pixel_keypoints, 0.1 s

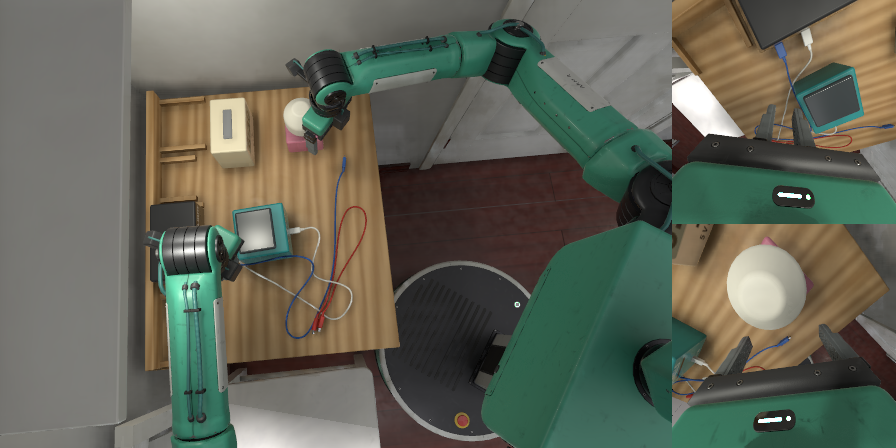R -20 -207 946, -3 23 97, 56 -80 20, 100. L -207 83 821, 0 21 98, 48 -86 19, 25. Base. Camera 977, 0 -22 -98

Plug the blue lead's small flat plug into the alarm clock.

R510329503489386502515356499 L374550500
